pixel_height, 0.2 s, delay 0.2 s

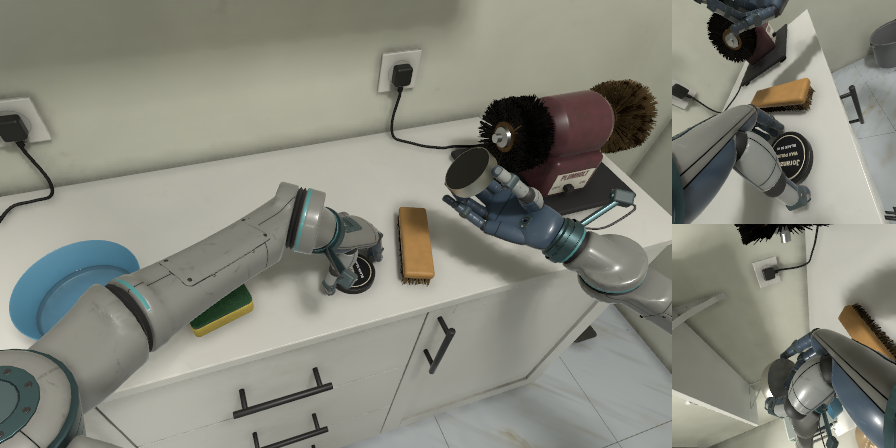R 218 398 454, -74 -66 8, -41 54 73, 35, tips 13 13 124, 22 86 123, 5 40 110, -16 84 121, -29 102 98. L 58 595 423, 0 100 0, -74 0 -68, 88, tips 15 4 122, 21 -99 120, 4 -100 123, -12 -100 120, -28 -98 100. Camera 610, 3 75 66, 100 -5 0

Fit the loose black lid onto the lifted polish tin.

R480170212500500500485t498530493i499492500m500501500r503482498l501500500 L353270012500500500492t500496500i500504501m500505500r500503500l500504502
